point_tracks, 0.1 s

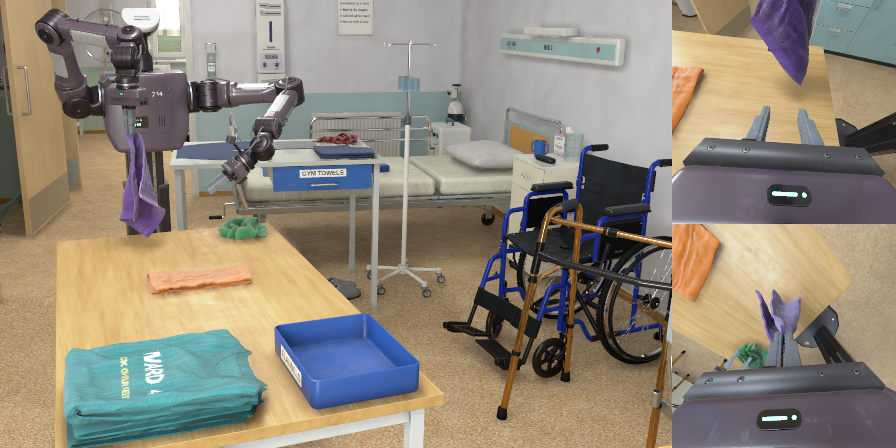R -608 -279 2176, -1 96 27, -91 -12 40, 3. L -393 -110 2305, -77 63 -12, -35 -25 90, 39. Base. Camera 1530, 0 -96 -27
0: (126.6, 87.7, 2.144)
1: (132.4, 129.0, 2.171)
2: (126.3, 128.5, 2.180)
10: (239.5, 164.1, 2.320)
11: (207.6, 185.8, 2.332)
12: (211.3, 189.7, 2.278)
base: (0.000, 0.000, 0.000)

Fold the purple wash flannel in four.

0: (126.6, 87.6, 2.144)
1: (132.0, 129.0, 2.172)
2: (126.7, 128.5, 2.180)
